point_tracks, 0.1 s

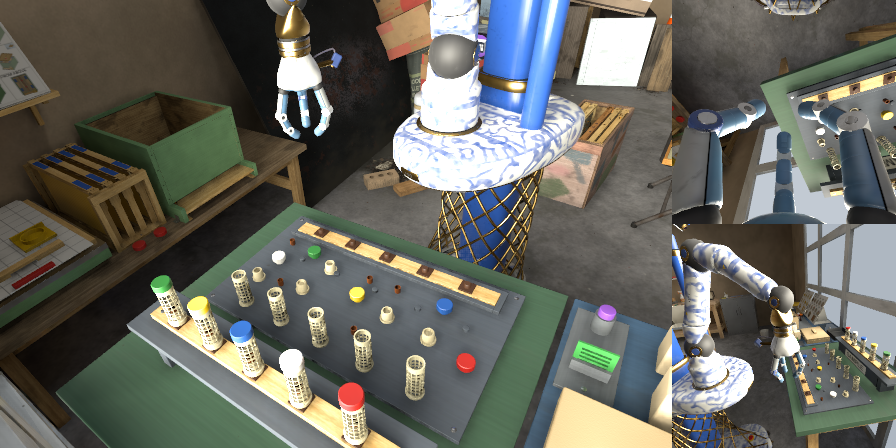R -61 -202 885, 10 79 61, 10 60 -80, 39, tips 0 -31 147, 22 13 147, -22 13 147. Base. Camera 566, -9 -79 -60
0: (296.9, 68.3, 0.812)
1: (305.1, 120.6, 0.908)
2: (306.2, 132.4, 0.861)
3: (0.000, -0.031, 0.147)
4: (0.022, 0.013, 0.147)
5: (-0.022, 0.013, 0.147)
base: (0.000, 0.000, 0.000)

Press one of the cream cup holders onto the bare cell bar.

0: (296.8, 68.8, 0.811)
1: (305.0, 121.8, 0.904)
2: (306.1, 132.1, 0.863)
3: (0.000, -0.028, 0.147)
4: (0.021, 0.013, 0.147)
5: (-0.021, 0.013, 0.147)
base: (0.013, 0.005, 0.057)
